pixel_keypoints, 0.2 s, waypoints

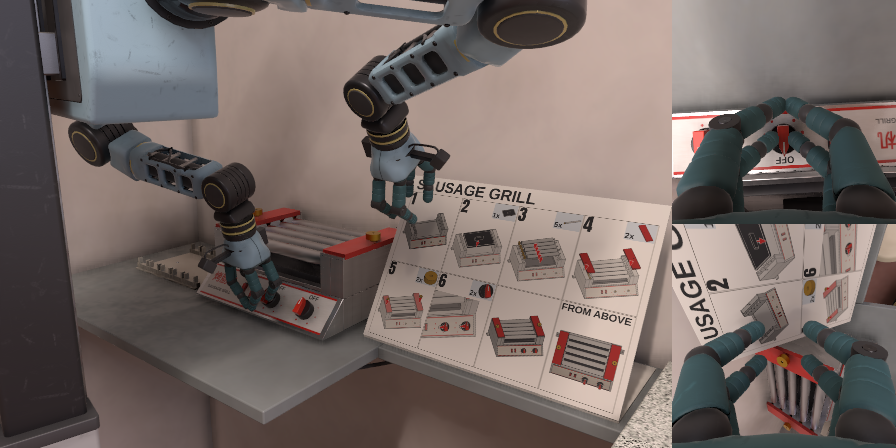R 118 -33 956, 29 68 67, -56 69 -46, 33, tips 19 -24 131, 19 25 131, -19 25 131, -19 -25 131. L -144 134 1084, 15 88 45, -73 -20 65, 0, tips 19 8 131, 19 -5 131, -19 -12 130, -19 11 130. Base. Camera 445, -1 -97 -24

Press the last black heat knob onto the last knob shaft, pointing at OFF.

R557383504581453502566484505t500500500i500500500m500500500r500499500 L409525507419608505426613505t500499499i500503499m500504500r500494500 B500500500
